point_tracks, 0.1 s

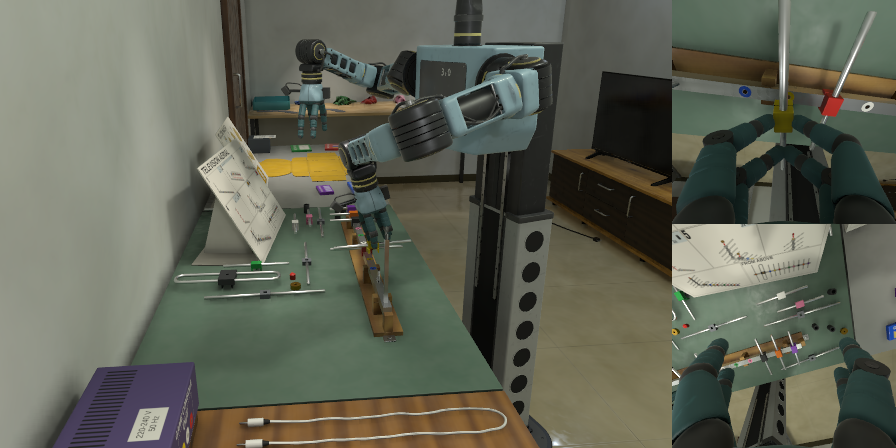R -68 -276 1620, 1 95 32, 23 -32 92, 112, tips 19 -66 131, 19 66 131, -19 66 131, -19 -66 131. L 104 35 1322, 26 89 36, -21 -32 92, 14, tips 18 14 130, 19 -16 130, -19 -5 127, -19 6 127. Base. Camera 579, -1 -94 -33
0: (310.9, 87.2, 1.581)
1: (305.8, 132.8, 1.560)
2: (317.7, 125.6, 1.681)
3: (0.019, -0.066, 0.131)
4: (0.019, 0.066, 0.131)
5: (-0.019, 0.066, 0.131)
6: (-0.019, -0.066, 0.131)
10: (366.4, 192.0, 1.279)
11: (376.3, 235.3, 1.338)
12: (380.3, 240.1, 1.307)
13: (0.018, 0.014, 0.130)
14: (0.019, -0.016, 0.130)
15: (-0.019, -0.005, 0.127)
16: (-0.019, 0.006, 0.127)
base: (0.000, 0.000, 0.000)

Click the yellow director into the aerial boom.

0: (311.1, 87.2, 1.581)
1: (305.9, 132.8, 1.559)
2: (317.8, 125.6, 1.681)
10: (364.5, 196.3, 1.288)
11: (375.7, 240.8, 1.338)
12: (377.0, 243.7, 1.319)
13: (0.018, 0.000, 0.124)
14: (0.019, 0.007, 0.119)
15: (-0.019, 0.007, 0.120)
16: (-0.019, -0.007, 0.120)
